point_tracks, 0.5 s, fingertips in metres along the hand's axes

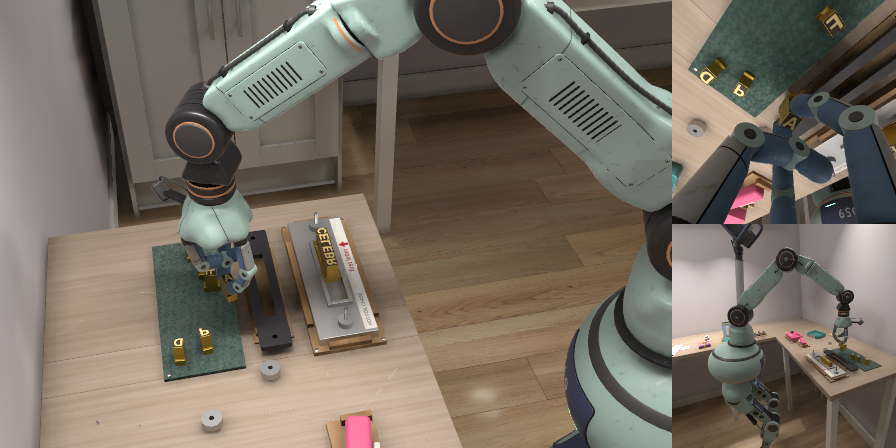R -153 74 1181, 0 77 64, 89 -29 35, 24, tips 0 28 102, 14 7 146, -15 7 146. Base. Camera 922, 0 -76 -65
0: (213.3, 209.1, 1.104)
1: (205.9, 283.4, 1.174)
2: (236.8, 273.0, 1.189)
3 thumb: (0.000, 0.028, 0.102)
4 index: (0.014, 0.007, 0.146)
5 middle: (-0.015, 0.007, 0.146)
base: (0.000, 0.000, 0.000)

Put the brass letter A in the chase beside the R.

0: (302.6, 189.6, 1.130)
1: (303.4, 265.7, 1.196)
2: (306.8, 251.3, 1.219)
4 index: (0.009, 0.006, 0.144)
5 middle: (-0.010, 0.006, 0.144)
